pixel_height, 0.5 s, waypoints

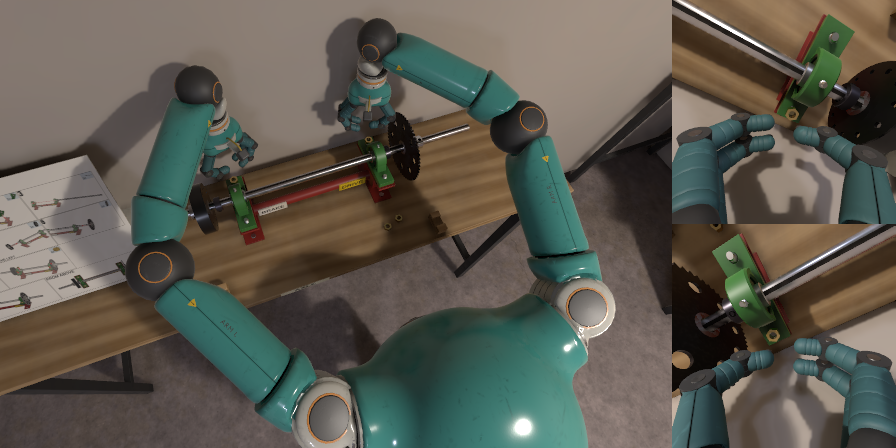R 76 698 575, -1 100 -1, -100 -1 5, 19, tips 0 -19 129, 12 18 131, -12 17 130. L -220 698 460, 1 100 1, -72 1 -69, 18, tips 0 18 129, 12 -17 130, -12 -17 130. Base. Camera 841, 1 91 42, 100 -1 0

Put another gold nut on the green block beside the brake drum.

R362124149500500500499t500500501i500500500m500500500 L233165149500500500499t500500500i500500500m500500500 B500500500
